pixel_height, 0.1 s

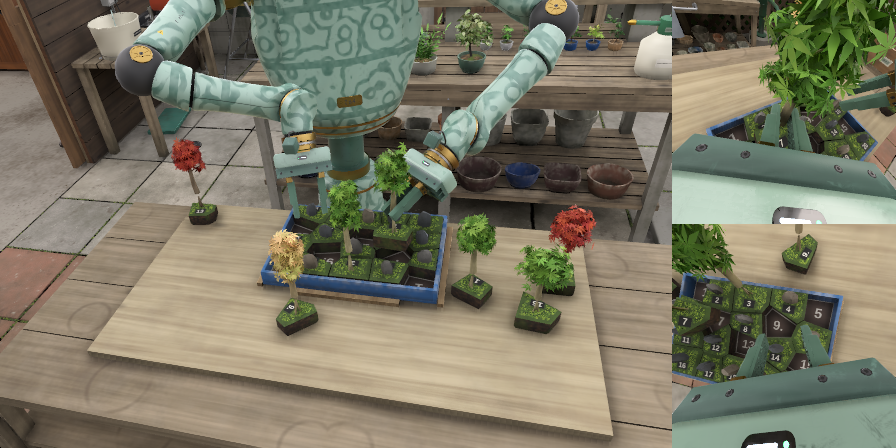R -109 645 876, 8 87 -49, -99 0 -15, 46. L 52 619 819, -73 47 -50, -58 -4 81, 12. Base. Camera 794, -5 62 79, 100 9 0

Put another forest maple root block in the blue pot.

R309209149 L391219153499500501497 B500500500
